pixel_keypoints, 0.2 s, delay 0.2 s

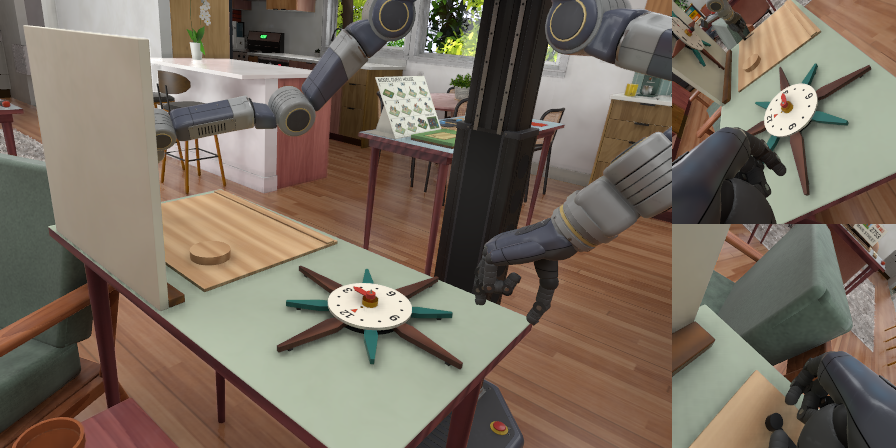R -492 -32 1131, -6 93 37, -83 -25 50, 15, tips 17 26 106, 17 68 108, 6 44 74, -10 40 66, -22 39 59. L 228 108 638, -7 93 37, 81 27 -52, 35, tips 15 -12 124, 15 -81 126, 7 -44 75, -10 -40 66, -22 -39 60. Base. Camera 1217, 6 -93 -37

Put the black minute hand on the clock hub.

R289414503299490502288484505t500500500i500500499m500500500r500500499l500500500 L687494500687629502650609498t500500500i501501500m500500500r500500499l500500500
